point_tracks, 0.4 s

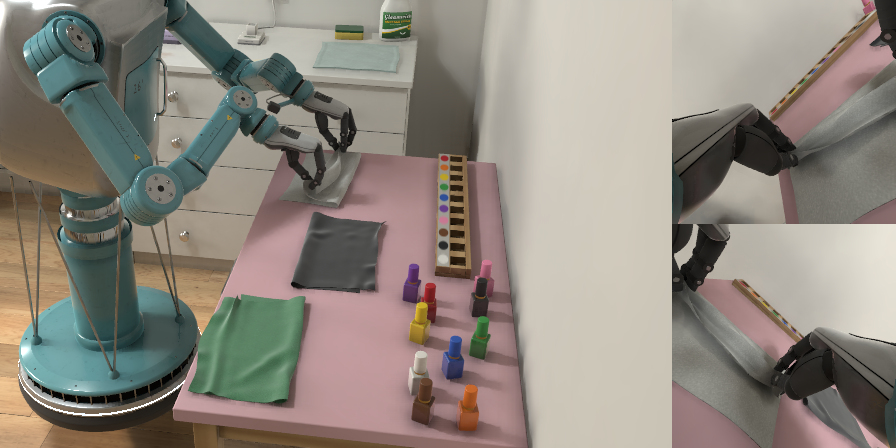R -47 -90 1660, 26 86 44, 94 -14 -30, 0, tips 18 41 122, 21 54 125, 4 44 124. L 14 -179 1816, 26 86 44, -95 14 29, 0, tips 15 -35 125, 21 -50 125, 4 -49 125. Base. Camera 1560, 3 -86 -51
0: (296.5, 128.3, 1.608)
1: (308.3, 181.1, 1.663)
2: (317.2, 179.7, 1.657)
3: (0.018, 0.041, 0.122)
4: (0.021, 0.054, 0.125)
5: (0.004, 0.044, 0.124)
10: (327.2, 96.6, 1.763)
11: (337.0, 145.8, 1.819)
12: (345.3, 144.4, 1.813)
13: (0.015, -0.035, 0.125)
14: (0.021, -0.050, 0.125)
15: (0.004, -0.049, 0.125)
base: (0.000, 0.000, 0.000)

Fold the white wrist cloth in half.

0: (294.2, 129.7, 1.611)
1: (306.8, 182.5, 1.665)
2: (315.6, 181.0, 1.659)
3: (0.020, 0.072, 0.105)
4: (0.019, 0.030, 0.112)
5: (0.005, 0.034, 0.117)
10: (325.2, 97.8, 1.765)
11: (335.6, 146.9, 1.820)
12: (344.0, 145.3, 1.814)
13: (0.021, -0.076, 0.103)
14: (0.018, -0.023, 0.110)
15: (0.005, -0.036, 0.117)
